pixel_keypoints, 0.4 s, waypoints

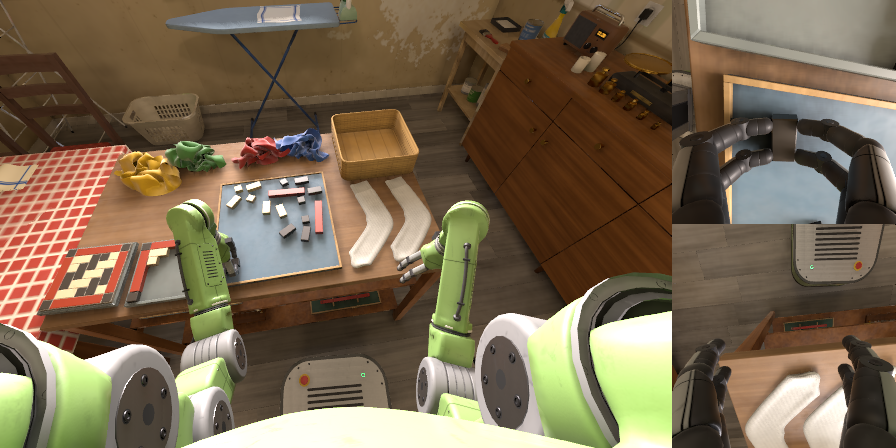R 260 136 713, 0 55 84, -100 6 -4, 126, tips 18 -74 147, 18 74 147, -18 74 147, -18 -74 147. L -330 127 785, 0 55 84, -30 -80 52, 23, tips 18 20 130, 18 -19 131, -18 -19 130, -18 19 131. Base. Camera 741, 0 -55 -84

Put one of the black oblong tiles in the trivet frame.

R605541500615567500565573500 L378531495393553490394564501t500498498i500506498m500505498r500494498 B500500500
